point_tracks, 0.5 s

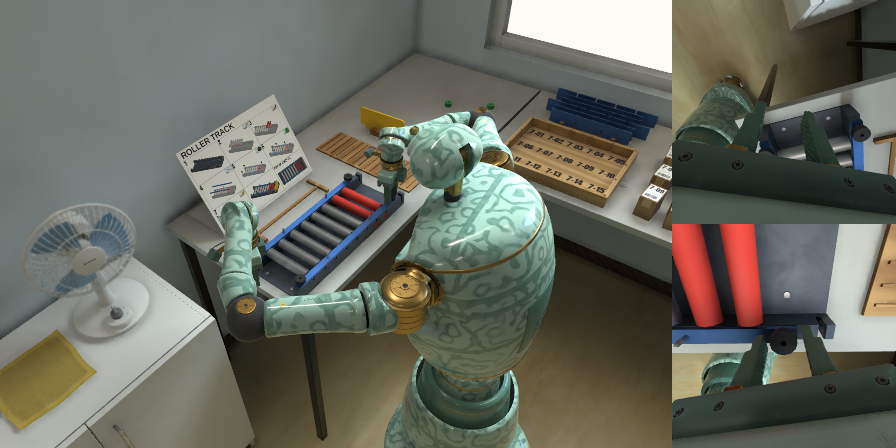R 174 -90 1724, 6 73 69, 45 -63 63, 41. L -217 136 1426, 5 73 69, -36 -63 69, 41. Base. Camera 1998, -5 -73 -69
0: (390.4, 164.5, 1.642)
1: (386.2, 200.6, 1.705)
2: (393.6, 189.0, 1.743)
10: (244.8, 242.7, 1.344)
11: (249.3, 266.8, 1.447)
12: (255.2, 283.0, 1.405)
base: (0.000, 0.000, 0.000)

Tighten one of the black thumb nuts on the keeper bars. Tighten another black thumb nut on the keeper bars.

0: (390.2, 164.6, 1.642)
1: (396.1, 199.8, 1.705)
2: (383.8, 190.1, 1.743)
10: (245.4, 219.0, 1.425)
11: (241.8, 249.4, 1.513)
12: (263.0, 251.1, 1.504)
